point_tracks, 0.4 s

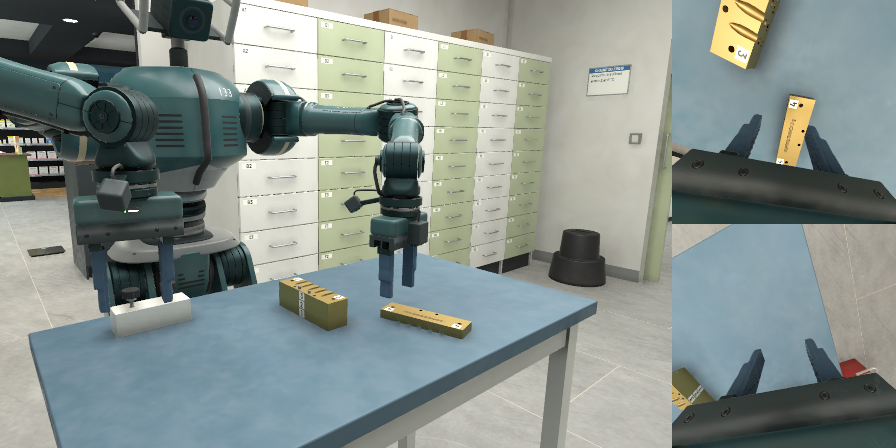R -239 86 549, -1 98 19, -87 9 -48, 58. L 105 103 779, -1 98 19, 62 -15 77, 61. Base. Camera 320, 0 -98 -19
0: (127.4, 195.3, 0.526)
1: (169.4, 289.6, 0.568)
2: (99.0, 300.2, 0.531)
10: (399.2, 214.1, 0.756)
11: (408.5, 277.9, 0.810)
12: (383.9, 289.8, 0.748)
base: (0.000, 0.000, 0.000)

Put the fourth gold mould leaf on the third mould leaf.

0: (127.3, 195.3, 0.526)
1: (169.3, 289.6, 0.568)
2: (99.0, 300.1, 0.531)
10: (424.0, 226.3, 0.749)
11: (431.1, 289.6, 0.804)
12: (410.5, 303.2, 0.740)
